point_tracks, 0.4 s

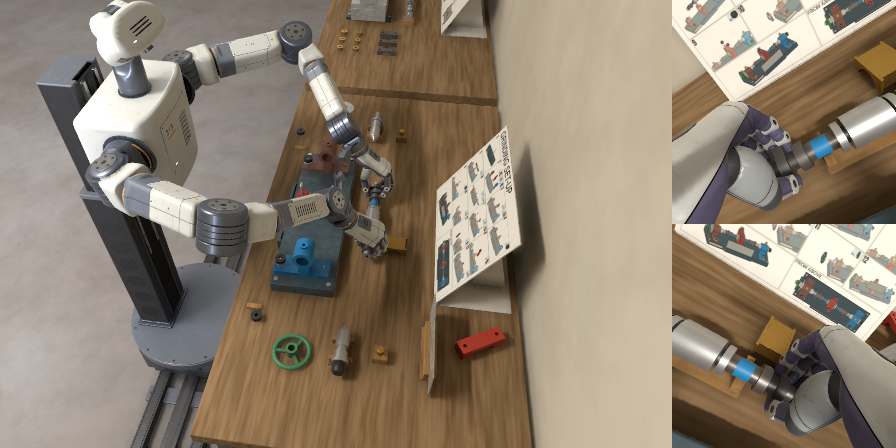R 89 53 1451, 2 54 84, 99 10 -9, 25, tips 16 25 124, 21 66 126, 3 63 125, -13 67 122, -28 61 109. L 116 -89 1581, -3 79 61, -99 -11 10, 23, tips 15 -26 124, 22 -62 125, 4 -66 125, -13 -67 122, -28 -62 109. Base. Camera 1145, 0 -68 -74
0: (369.4, 218.3, 1.350)
1: (359.5, 241.7, 1.453)
2: (376.1, 243.4, 1.449)
3: (0.016, 0.025, 0.124)
4: (0.021, 0.066, 0.126)
5: (0.003, 0.063, 0.125)
6: (-0.013, 0.067, 0.122)
7: (-0.028, 0.061, 0.109)
10: (377.7, 157.3, 1.508)
11: (367.4, 191.8, 1.584)
12: (381.8, 193.4, 1.579)
13: (0.015, -0.026, 0.124)
14: (0.022, -0.062, 0.125)
15: (0.004, -0.066, 0.125)
16: (-0.013, -0.067, 0.122)
17: (-0.028, -0.062, 0.109)
base: (0.000, 0.000, 0.000)

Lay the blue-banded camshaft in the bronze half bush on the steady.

0: (370.7, 192.9, 1.284)
1: (363.5, 219.6, 1.387)
2: (375.1, 220.8, 1.384)
3: (0.018, 0.063, 0.108)
4: (0.020, 0.044, 0.117)
5: (0.004, 0.055, 0.122)
6: (-0.012, 0.058, 0.120)
10: (379.3, 130.4, 1.439)
11: (371.4, 168.2, 1.514)
12: (381.1, 169.1, 1.511)
13: (0.022, -0.065, 0.107)
14: (0.020, -0.045, 0.118)
15: (0.005, -0.052, 0.120)
16: (-0.012, -0.059, 0.119)
17: (-0.028, -0.061, 0.109)
